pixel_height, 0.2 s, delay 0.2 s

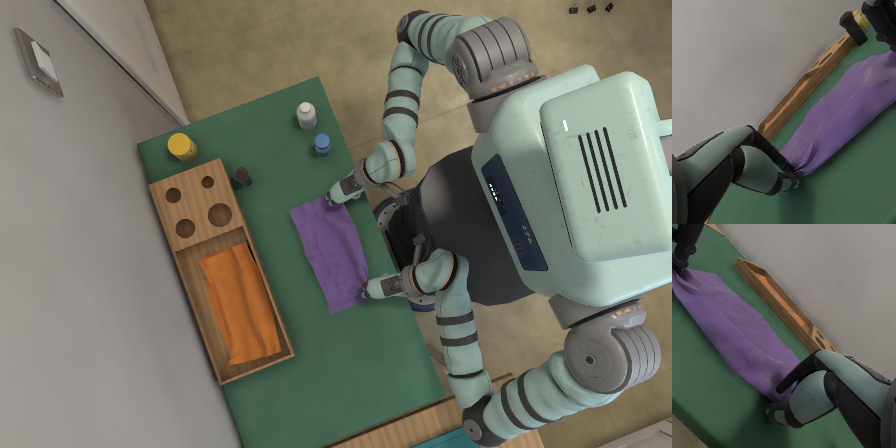R 7 1150 179, -10 99 -4, -93 -10 -35, 8, tips 12 24 105, 13 52 105, 6 36 62. L 65 1145 -16, -29 95 -10, 90 31 30, 0, tips 12 -30 105, 14 -43 105, 5 -38 53. Base. Camera 1165, 0 99 11, 100 0 0

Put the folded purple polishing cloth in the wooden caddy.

R337200013500500500492t501508500i501492500 L366288019500500500501t501484494i503514494m500500500 B500500500
